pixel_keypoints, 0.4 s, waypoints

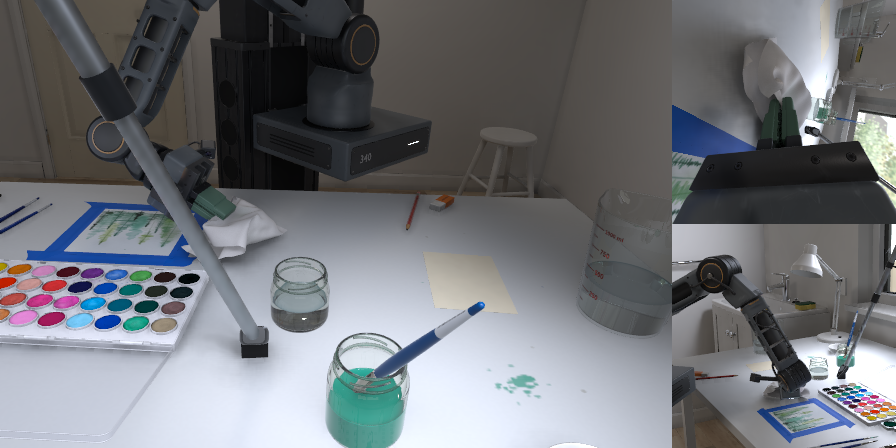R -172 -18 738, 82 57 1, 50 -71 -49, 2. Camera 358, 5 -90 -43

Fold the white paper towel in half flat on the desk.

R321413500382491503390470497
